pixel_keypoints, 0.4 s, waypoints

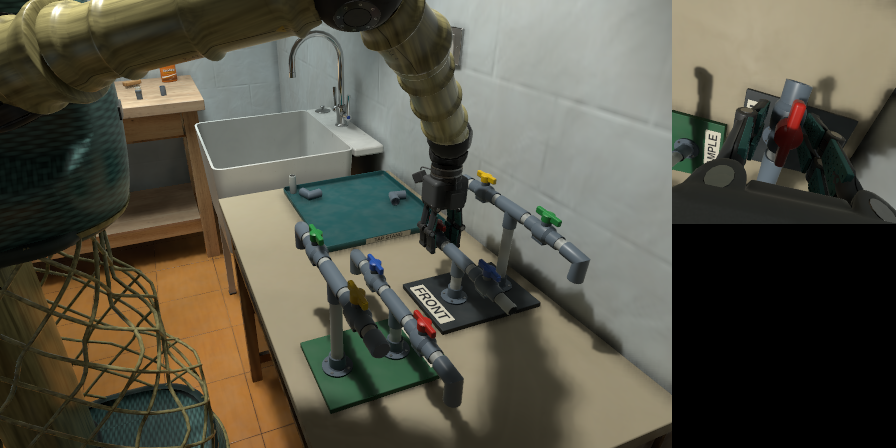R 227 33 1045, 1 89 46, 94 -17 30, 48. Base. Camera 653, -2 -88 -48

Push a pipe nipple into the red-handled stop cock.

R606403478586485480613478481 B500500500
